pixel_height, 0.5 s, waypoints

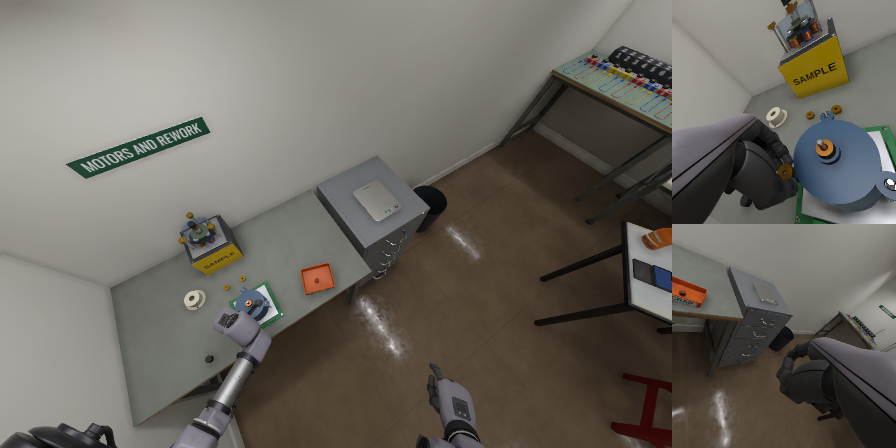R 261 773 -77, 0 100 -1, 31 0 95, 0, tips 32 78 94, 26 110 121, 5 41 64, -11 37 59, -27 36 54. L -354 914 131, 0 100 -1, 92 0 -39, 17, tips 15 -30 124, 22 -61 125, 5 -63 125, -12 -41 58, -27 -38 54. Base. Camera 1019, 0 87 50, 100 0 0

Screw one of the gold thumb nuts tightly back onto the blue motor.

R433392246i500500500m500500500r500500500l500500500 L237318104501618500485t500484495i500506498m500508497r500499498l500499498 B500500500
